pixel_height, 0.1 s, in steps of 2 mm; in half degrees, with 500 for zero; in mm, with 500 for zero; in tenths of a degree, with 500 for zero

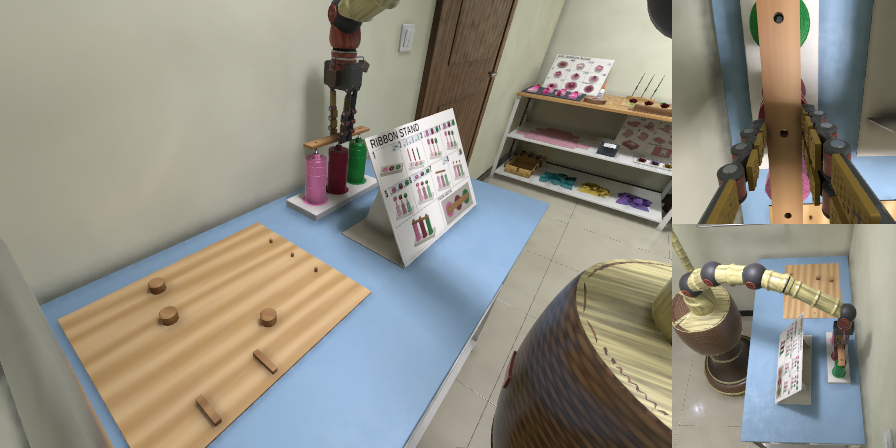R 25 282 883, 0 100 -1, 76 -1 -65, 31. Base. Camera 1262, 3 55 83, 100 -5 0

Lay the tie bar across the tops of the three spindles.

R339134486500500500491 B500500500
